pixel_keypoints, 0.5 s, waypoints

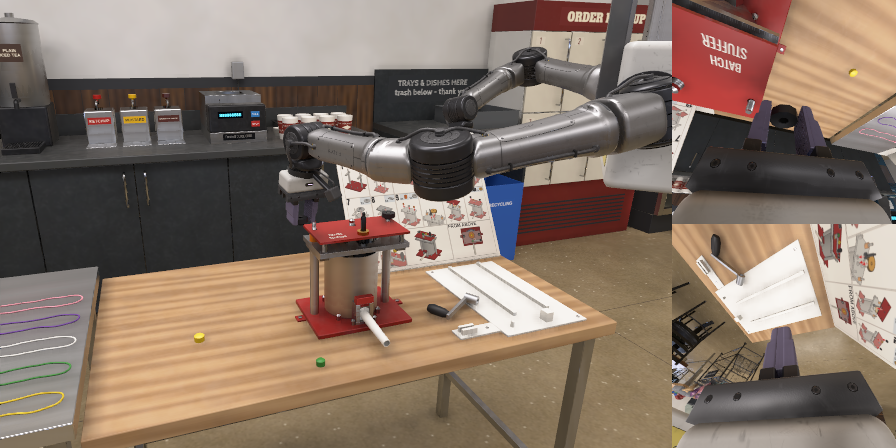R 352 -151 1459, 1 100 5, -8 -5 100, 0. L -77 -19 1134, -10 88 47, -87 15 -47, 31. Base. Camera 631, 1 -95 -33

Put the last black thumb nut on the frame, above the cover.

R622356500 L481394533469469534485466529
